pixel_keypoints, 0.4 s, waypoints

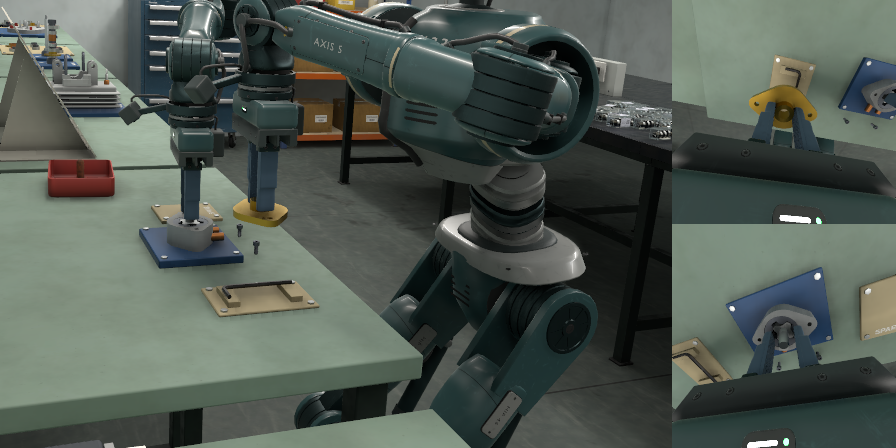R -210 -24 1258, -6 96 29, -28 -29 92, 28. L -90 -33 1054, -6 96 28, -37 -29 88, 25. Base. Camera 417, 7 -96 -29

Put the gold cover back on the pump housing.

R357317494357448495353435495 L425309507419452497424459518 B500500500
